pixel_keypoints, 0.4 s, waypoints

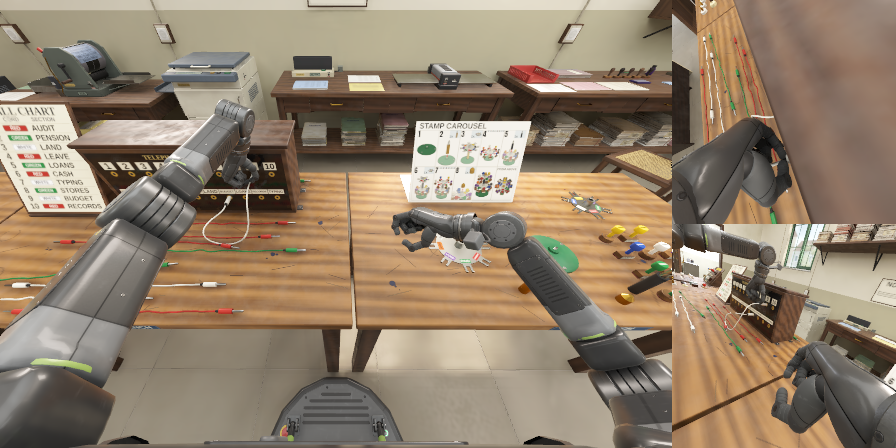R 163 40 582, -52 57 63, -53 -80 27, 7, tips 18 31 106, 18 63 108, 7 44 74, -10 40 66, -21 39 60. L -270 -129 718, 36 51 78, 92 -34 -20, 0, tips 15 -38 107, 19 -54 109, 6 -46 63, -10 -43 56, -22 -42 51. Base. Head 0 46. Camera 610, 0 -68 -73

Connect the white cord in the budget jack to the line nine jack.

R597479507565529504557512507t500500500i500500500m500500500r500500500l500500500 L388399503418438503413441503t503499497i500499497m500500504r500501503l501502505 B501500499
